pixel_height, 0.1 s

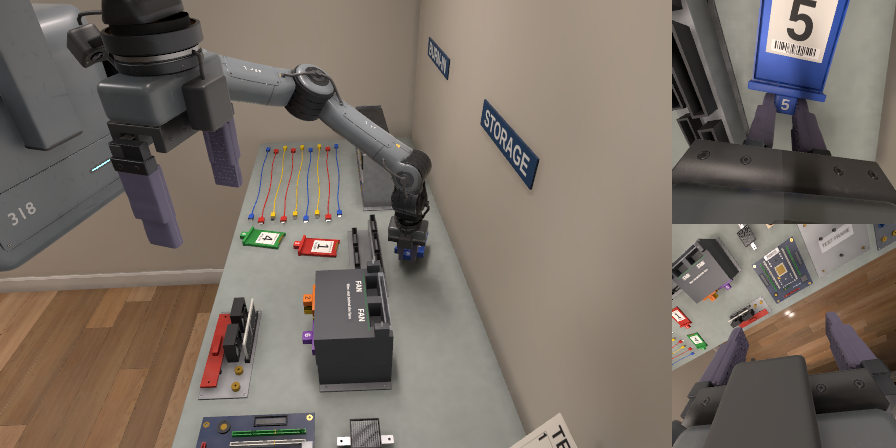R -138 208 340, 0 100 0, -32 0 -95, 94. L 162 747 898, 7 98 20, 95 0 -30, 23. Base. Camera 806, -2 58 82, 100 4 0

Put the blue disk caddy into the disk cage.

R197200597 L396241108499510501491 B500500500
